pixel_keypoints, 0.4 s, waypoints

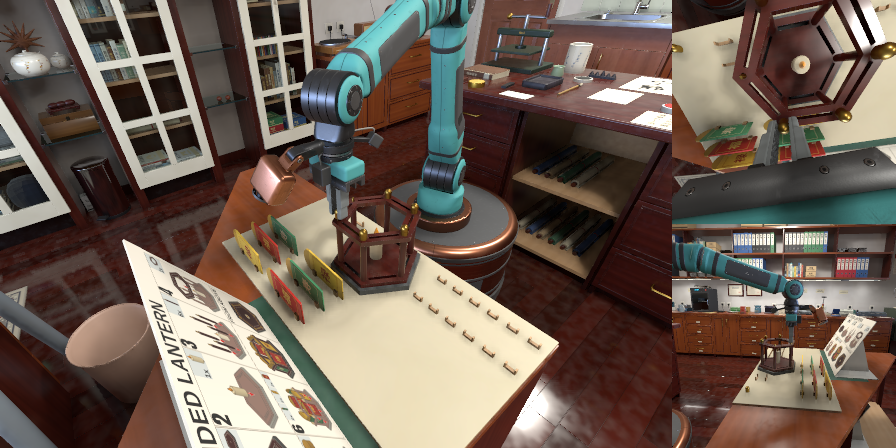R 5 -28 686, 5 81 59, 63 43 -64, 15. Base. Camera 546, -5 -81 -58

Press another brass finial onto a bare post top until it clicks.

R498400504498478496504483511
